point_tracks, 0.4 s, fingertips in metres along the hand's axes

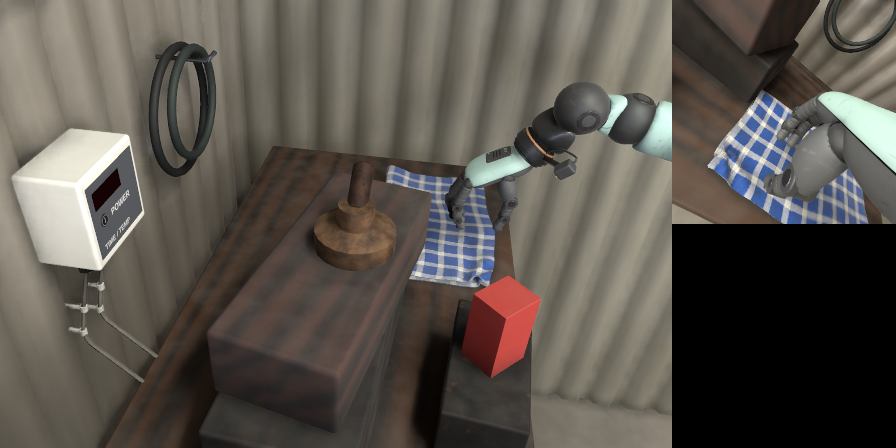R 237 -4 977, -2 82 58, -99 -11 12, 44, tips 15 17 125, 23 76 125, 5 76 125, -13 76 122, -34 77 109. Camera 643, 3 -81 -58
0: (490.8, 157.0, 0.907)
1: (497.9, 222.9, 0.973)
2: (458.4, 218.5, 0.981)
3 thumb: (0.015, 0.017, 0.125)
4 index: (0.023, 0.076, 0.125)
5 middle: (0.005, 0.076, 0.125)
6 ring: (-0.013, 0.076, 0.122)
7 little: (-0.034, 0.077, 0.109)

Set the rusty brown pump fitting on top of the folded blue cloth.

0: (496.3, 130.5, 0.881)
1: (503.5, 200.1, 0.947)
2: (462.4, 195.8, 0.955)
